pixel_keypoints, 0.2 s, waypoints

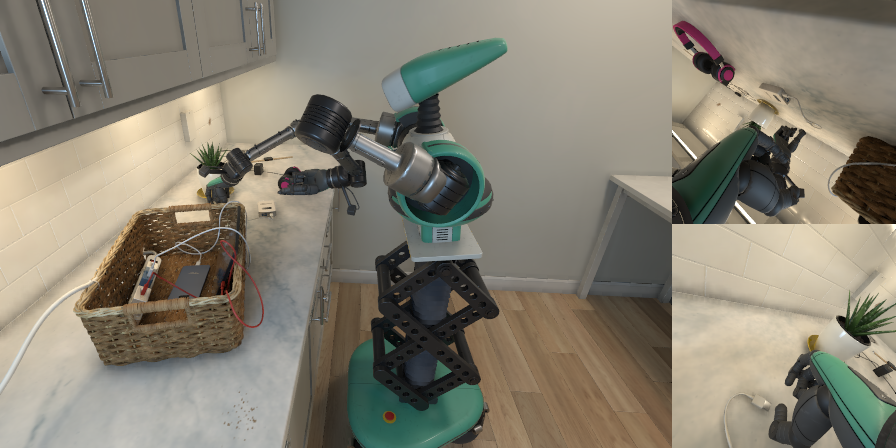R -395 -45 1234, -15 90 40, -69 -38 61, 15, tips 17 26 106, 17 68 107, 6 43 74, -10 40 66, -21 39 60. L -152 -97 1106, -92 15 -36, 36 -3 -93, 21, tips 15 -22 125, 16 -72 126, 7 -43 74, -10 -40 66, -21 -39 60. Base. Camera 1494, 1 -88 -47

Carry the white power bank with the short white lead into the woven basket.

R381438505384494502377486507t500499500i500500500m500501500r500501499l500500500 L485442501449448501446451501t500500500i500500500m500500500r500500500l500500500 B500500500
